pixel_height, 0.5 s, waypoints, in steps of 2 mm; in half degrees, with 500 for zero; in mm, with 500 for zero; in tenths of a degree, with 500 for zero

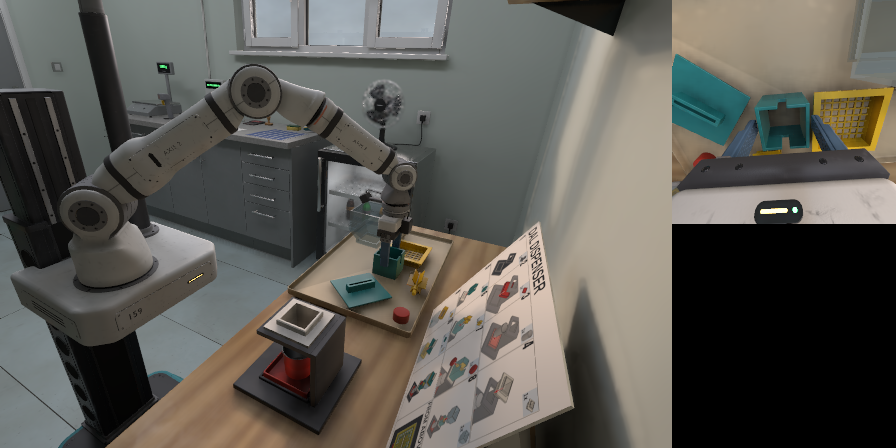R 163 446 790, 1 100 0, 48 0 88, 77. Base. Camera 1322, 2 42 91, 100 -4 0

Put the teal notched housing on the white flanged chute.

R389254438500500500478 B500500500
